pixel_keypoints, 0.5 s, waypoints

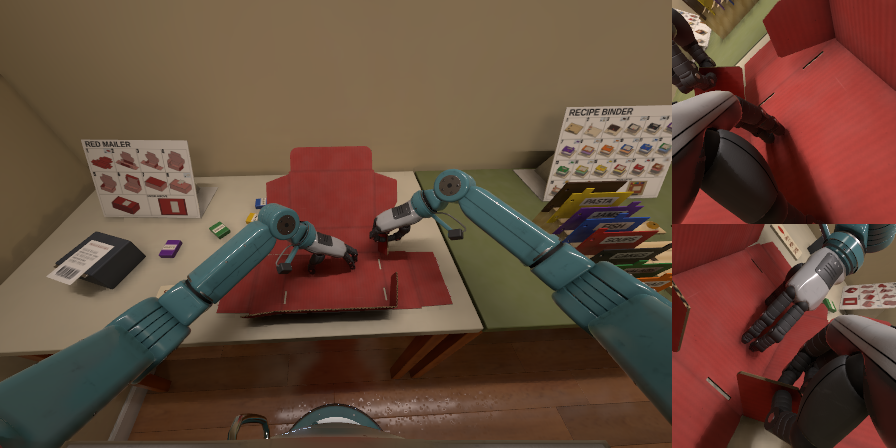R 127 44 629, -7 56 83, -100 -1 -8, 0, tips 17 37 106, 19 51 107, 6 44 67. L -11 118 635, 1 66 75, -98 14 -11, 95, tips 15 5 123, 21 -104 125, 5 -106 125. Base. Head 0 48. Camera 566, 0 -67 -74

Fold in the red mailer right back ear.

R562528483551555495544555495t503519488i504482485m500500496 L495530524472574514515565521t499500500i500500500m498493500 B500500500 E499500
